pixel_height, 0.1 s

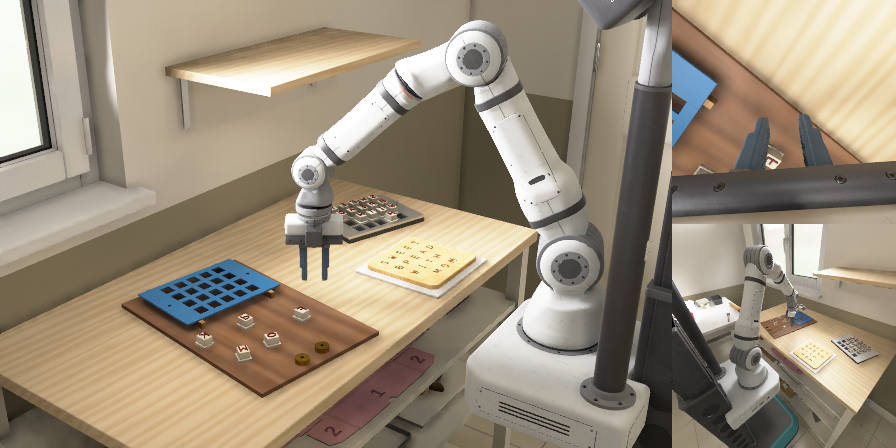R -45 761 1503, -1 100 1, 100 1 0, 29. Base. Camera 834, 0 40 92, 100 0 0

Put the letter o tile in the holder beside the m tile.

R299286071500485500500
